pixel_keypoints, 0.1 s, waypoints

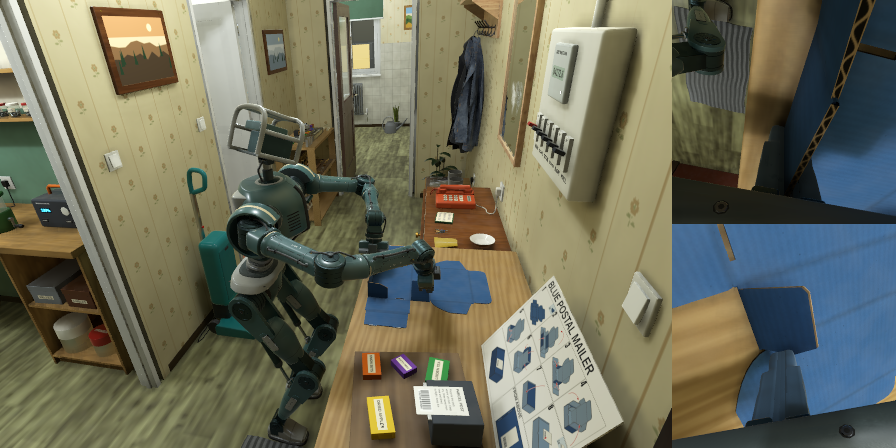R 321 223 1321, 28 66 70, 17 -75 64, 0. L 145 185 1497, -2 99 11, 98 4 -22, 3. Base. Camera 856, -7 -89 -44

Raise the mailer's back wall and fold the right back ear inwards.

R589557514596603487596594497 L537527503538573504535572502 B500500500
